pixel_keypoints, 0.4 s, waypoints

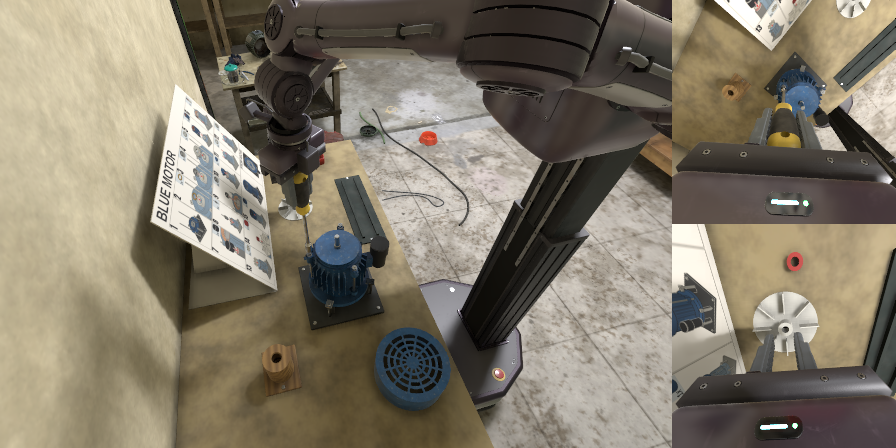R -136 -94 1097, 2 67 75, 97 -19 14, 26. L -69 -57 653, 2 66 75, 63 -59 50, 32. Base. Camera 821, -3 -66 -75

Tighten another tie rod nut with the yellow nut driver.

R451409500 L455377505462451493463462513 B500500500
